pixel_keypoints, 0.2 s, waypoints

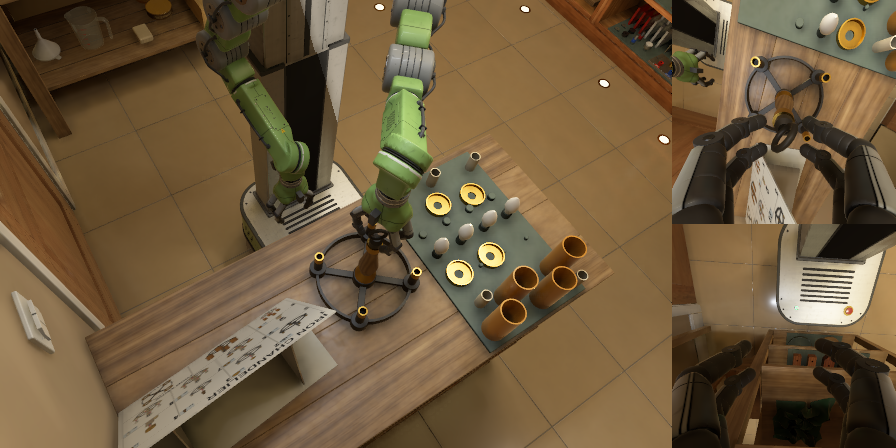R -132 -46 1527, -8 48 87, 80 -50 35, 70, tips 18 -43 147, 18 43 147, -18 43 147, -18 -43 147. L 85 19 1062, -8 47 88, 74 62 -26, 39, tips 18 28 147, 18 -27 147, -18 -27 147, -18 27 146. Base. Camera 2029, 8 -47 -88

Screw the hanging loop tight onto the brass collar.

R454441500440487499467463501t500500500i500500500m500500500r500500500 L551468501556519506525506496t500500500i500500500m500499499r500500500 B500500500
